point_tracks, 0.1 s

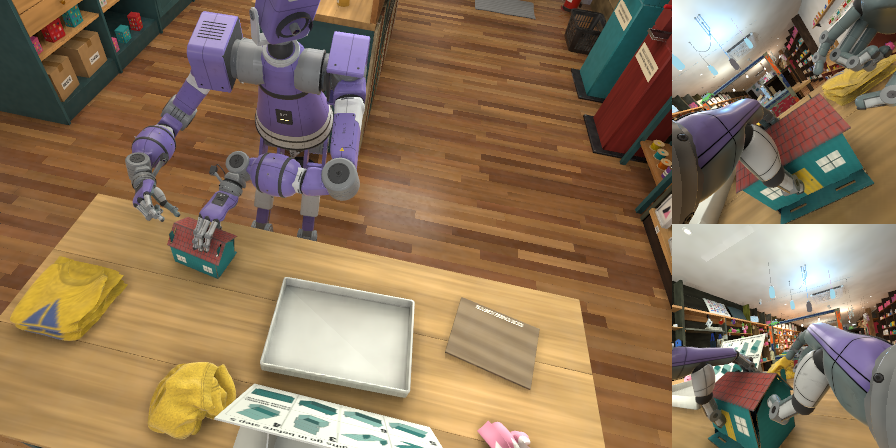R -455 -19 1169, 69 73 2, -14 16 -98, 41, tips 16 8 117, 15 86 118, 6 43 74, -10 40 66. L -354 42 1183, -23 89 38, 27 -32 91, 82, tips 15 0 124, 21 -97 126, 4 -97 125, -12 -96 122. Base. Camera 1042, 8 -63 -77
0: (138.1, 183.9, 1.167)
1: (174.3, 214.4, 1.199)
2: (162.7, 217.5, 1.139)
3: (0.016, 0.008, 0.117)
4: (0.015, 0.086, 0.118)
5: (0.006, 0.043, 0.074)
6: (-0.010, 0.040, 0.066)
10: (212.3, 198.3, 1.137)
11: (216.5, 231.9, 1.229)
12: (196.5, 244.8, 1.137)
13: (0.015, 0.000, 0.124)
14: (0.021, -0.097, 0.126)
15: (0.004, -0.097, 0.125)
16: (-0.012, -0.096, 0.122)
base: (0.000, 0.000, 0.000)

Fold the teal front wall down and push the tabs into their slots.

0: (133.8, 180.9, 1.166)
1: (170.2, 211.4, 1.199)
2: (158.3, 214.4, 1.139)
3: (0.015, 0.008, 0.117)
5: (0.006, 0.044, 0.075)
10: (213.3, 198.9, 1.144)
11: (215.1, 234.3, 1.226)
12: (198.3, 244.2, 1.145)
13: (0.015, -0.021, 0.125)
14: (0.021, -0.085, 0.127)
15: (0.004, -0.092, 0.125)
16: (-0.012, -0.091, 0.122)
